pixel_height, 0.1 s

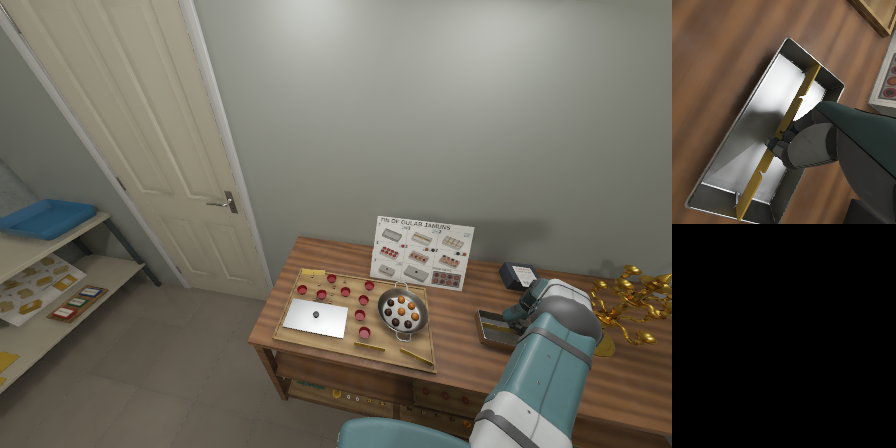R 708 845 412, 59 77 -23, -66 63 42, 0, tips 36 53 117, 21 48 121, 6 40 64. Base. Camera 890, 0 63 78, 100 0 0

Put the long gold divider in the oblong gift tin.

R520330032500500500500t494505498i500498498m500500500 B500500500
